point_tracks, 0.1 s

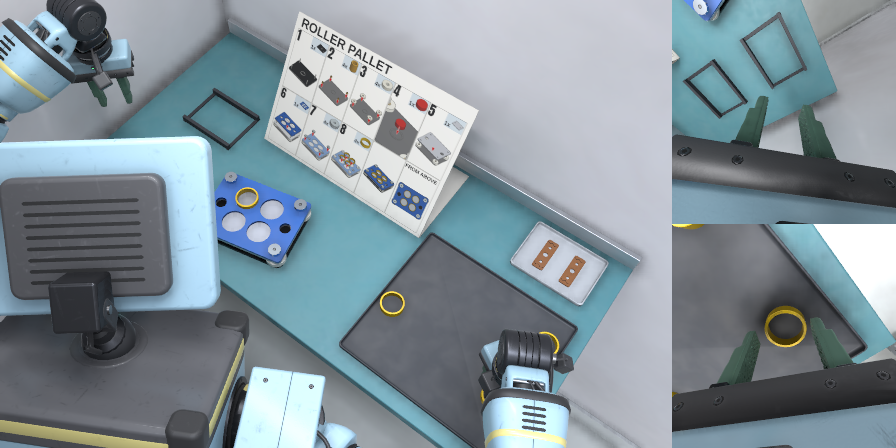R 284 298 1202, 0 49 87, 34 82 -46, 59. L -414 -238 1273, 2 49 87, -99 14 -6, 36. Base. Camera 1231, -2 -50 -87
0: (510.4, 370.7, 1.097)
1: (485.5, 370.4, 1.220)
2: (505.5, 412.1, 1.184)
10: (93.5, 50.7, 1.168)
11: (99.2, 98.2, 1.271)
12: (129.4, 94.3, 1.275)
base: (0.000, 0.000, 0.000)

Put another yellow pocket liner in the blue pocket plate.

0: (509.4, 373.6, 1.104)
1: (484.9, 373.0, 1.227)
2: (504.7, 414.4, 1.191)
10: (93.6, 50.7, 1.168)
11: (99.2, 98.3, 1.271)
12: (129.5, 94.4, 1.275)
